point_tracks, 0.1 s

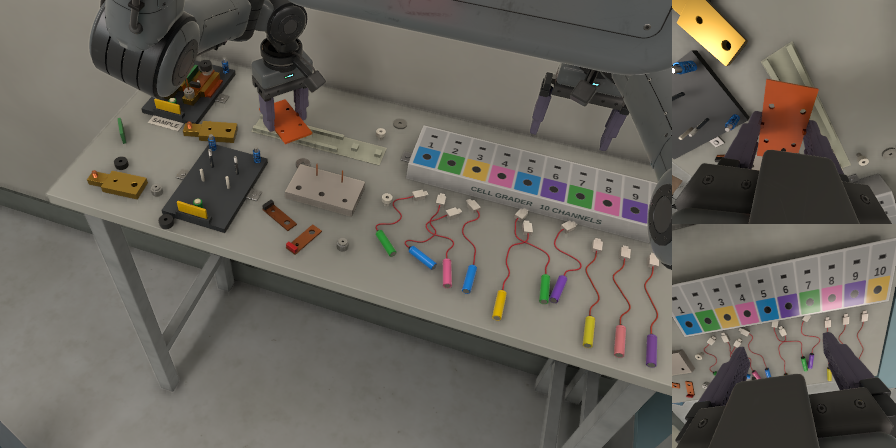R 359 -142 953, -2 64 77, 94 27 -19, 94. L -93 -196 1137, -3 63 77, 87 -37 33, 54. Base. Camera 819, 2 -64 -77
0: (596.8, 64.7, 0.861)
1: (532.2, 121.3, 0.964)
2: (607.9, 139.2, 0.942)
10: (281.2, 60.6, 1.045)
11: (301.9, 109.2, 1.150)
12: (265.5, 122.0, 1.125)
base: (0.000, 0.000, 0.000)

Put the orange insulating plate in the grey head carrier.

0: (596.8, 64.6, 0.860)
1: (532.2, 121.2, 0.964)
2: (608.0, 139.0, 0.941)
10: (264.6, 64.1, 1.024)
11: (284.2, 112.3, 1.131)
12: (252.6, 128.0, 1.101)
